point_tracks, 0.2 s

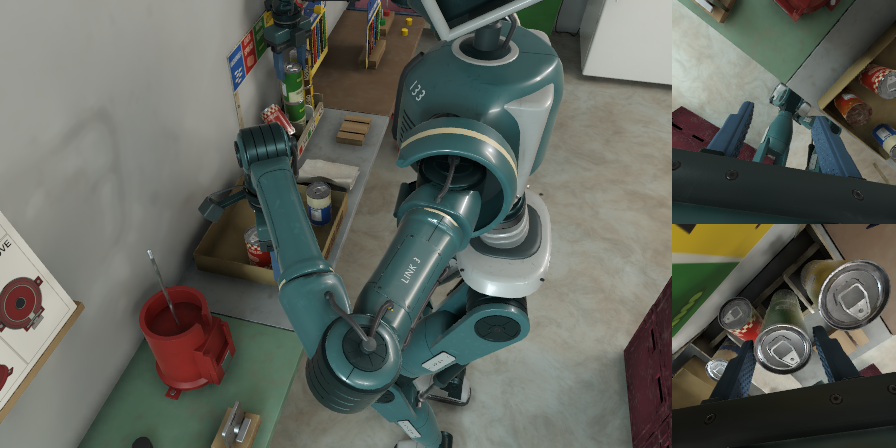R -111 -383 1374, 2 70 71, 70 -52 50, 59. L -90 49 867, 2 70 71, -17 -70 70, 61. Base. Camera 1692, -3 -70 -71
0: (286.3, 21.8, 1.289)
1: (278.2, 74.5, 1.355)
2: (301.7, 62.5, 1.394)
10: (269.5, 198.1, 0.781)
11: (275.0, 236.1, 0.895)
12: (279.9, 274.5, 0.838)
base: (0.000, 0.000, 0.000)

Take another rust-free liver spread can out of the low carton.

0: (286.2, 20.3, 1.286)
1: (276.6, 73.9, 1.350)
2: (302.9, 60.5, 1.393)
10: (269.4, 198.1, 0.781)
11: (274.9, 236.0, 0.895)
12: (279.9, 274.5, 0.838)
base: (0.000, 0.000, 0.001)
